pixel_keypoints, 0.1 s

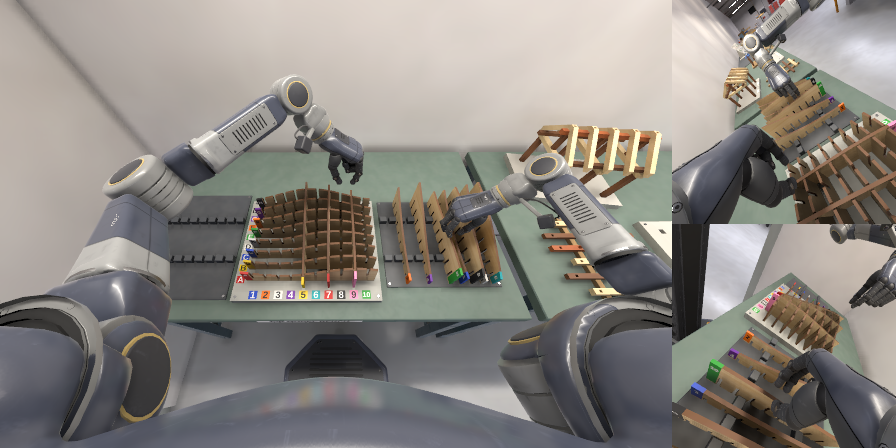R 341 22 642, 0 58 82, -100 -1 0, 16, tips 15 31 124, 24 62 125, 6 63 125, -10 40 66, -21 39 59. L 27 -116 594, 1 58 81, -100 1 0, 10, tips 15 -29 124, 15 -64 126, 6 -44 74, -10 -40 66, -21 -39 59. Base. Head 0 57. Camera 664, 0 -54 -84

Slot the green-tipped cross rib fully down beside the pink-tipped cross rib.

R635475525623514521607514522t500500500i501500501m500501501r500500500l500500500 L511374500503433500517433500t500500500i500499500m500501500r500500500l500500500 B500500500
